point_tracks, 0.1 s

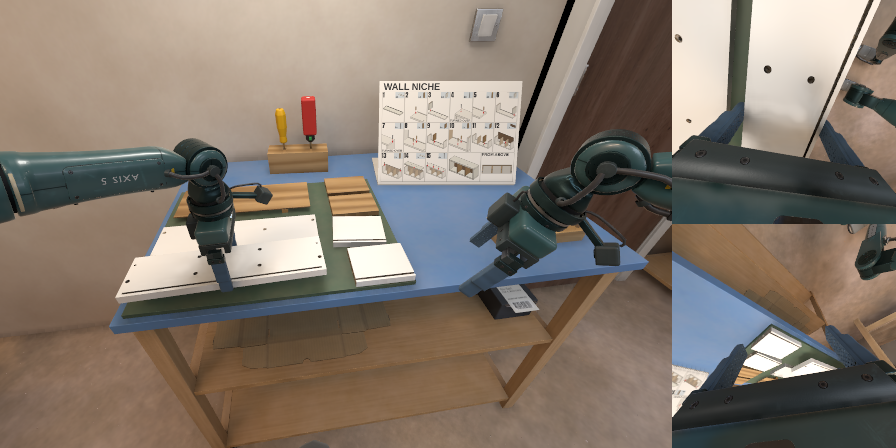R 217 59 475, -38 61 70, -45 54 -71, 110. L -204 76 578, 0 80 60, 19 59 -79, 100. Base. Head -4 37. Camera 1266, 0 -80 -60
0: (539.4, 212.0, 0.391)
1: (478.6, 236.6, 0.521)
2: (468.5, 289.5, 0.428)
10: (213.1, 210.7, 0.506)
11: (224.8, 286.4, 0.531)
12: (230.6, 242.6, 0.625)
base: (0.000, 0.000, 0.000)
head: (-0.062, 0.644)

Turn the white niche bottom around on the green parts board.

0: (539.5, 212.2, 0.391)
1: (478.6, 236.7, 0.521)
2: (468.5, 289.6, 0.428)
10: (213.4, 213.2, 0.507)
11: (224.6, 286.4, 0.536)
12: (231.4, 245.8, 0.623)
